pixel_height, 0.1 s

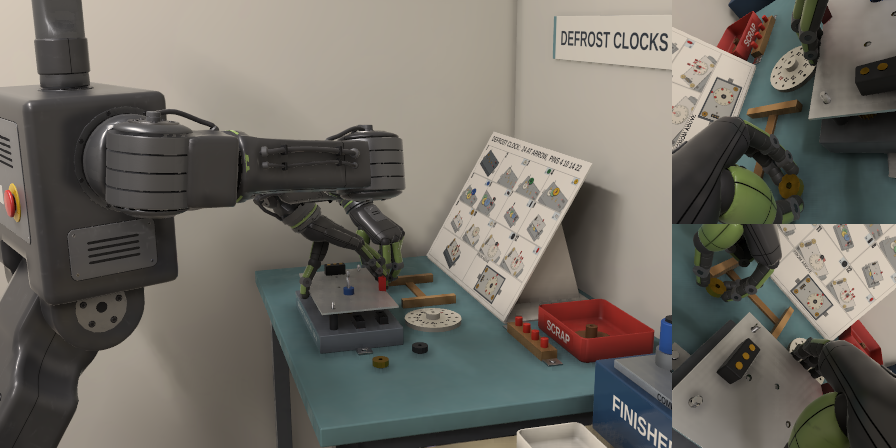R 0 456 1378, 7 99 -12, 96 -4 28, 96, tips 15 -22 118, 21 115 118, 4 111 123, -12 111 119, -26 110 98. L 66 487 1536, 1 100 0, -73 0 68, 16, tips 15 -30 124, 24 -62 126, 6 -61 125, -10 -41 58, -21 -40 52. Base. Camera 514, -1 24 97, 100 3 0

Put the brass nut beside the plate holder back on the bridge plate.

R343288058500500500500t497512504i500494503m501492501r501493502l497502499 L376256067500500500485t502481494i498510497m500507497r500499498l500499499 B500500500
